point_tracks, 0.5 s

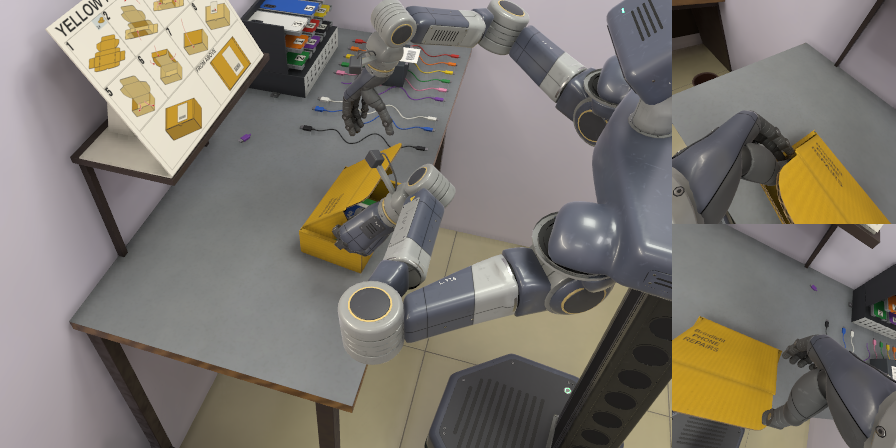R 73 -200 1266, 29 84 46, -74 -11 67, 81, tips 15 -1 124, 21 95 125, 4 95 125, -12 95 122, -27 93 108. L 16 7 1219, -29 1 96, 70 -68 22, 2, tips 15 -37 124, 21 -54 126, 3 -52 125, -12 -47 122, -28 -49 110. Base. Camera 1005, -2 -69 -73
0: (353.7, 74.0, 1.211)
1: (388.7, 128.3, 1.233)
2: (351.4, 128.1, 1.300)
3: (0.015, -0.001, 0.124)
4: (0.021, 0.095, 0.125)
5: (0.004, 0.095, 0.125)
6: (-0.012, 0.095, 0.122)
7: (-0.027, 0.093, 0.108)
10: (362.1, 226.2, 1.104)
11: (346.4, 223.0, 1.222)
12: (338.9, 230.2, 1.217)
13: (0.015, -0.037, 0.124)
14: (0.021, -0.054, 0.126)
15: (0.003, -0.052, 0.125)
16: (-0.012, -0.047, 0.122)
17: (-0.028, -0.049, 0.110)
base: (0.000, 0.000, 0.000)

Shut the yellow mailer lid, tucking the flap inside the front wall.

0: (322.6, 109.1, 1.211)
1: (373.8, 148.4, 1.219)
2: (339.6, 161.6, 1.290)
5: (0.004, 0.094, 0.125)
6: (-0.012, 0.095, 0.121)
7: (-0.028, 0.095, 0.107)
10: (361.3, 226.8, 1.105)
11: (346.0, 223.5, 1.223)
12: (338.9, 230.4, 1.219)
13: (0.016, -0.051, 0.120)
14: (0.020, -0.049, 0.124)
15: (0.004, -0.045, 0.121)
16: (-0.012, -0.046, 0.120)
17: (-0.028, -0.050, 0.109)
